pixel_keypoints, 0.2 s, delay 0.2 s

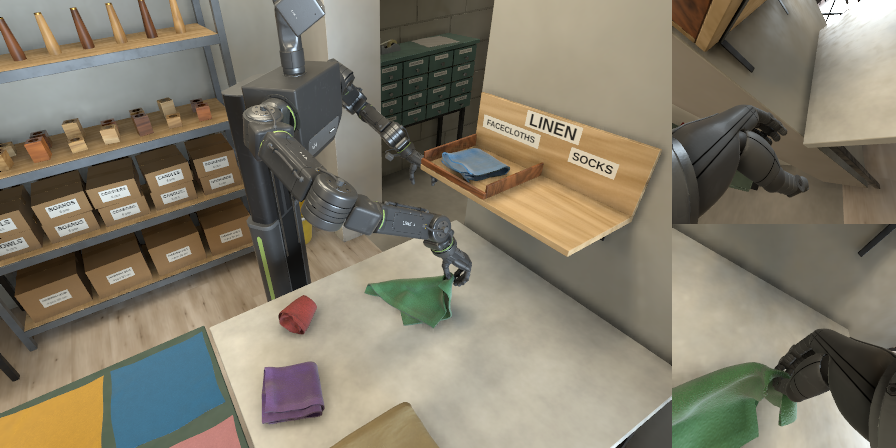R 313 145 1093, -8 81 58, 100 3 10, 2, tips 12 34 103, 17 48 105, 3 49 104, -10 45 102, -23 47 91. L 315 -152 1455, 20 83 53, -88 -9 46, 60, tips 13 -3 104, 18 -76 105, 3 -75 105, -11 -76 102, -23 -77 91. Base. Camera 907, -8 -81 -58

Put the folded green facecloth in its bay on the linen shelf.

R633543516618593516623593515t501505498i500497499m500499500r500501500l500501500 L583391500574435502598437498t500500500i500500500m500500500r500500500l500500500 B500500500
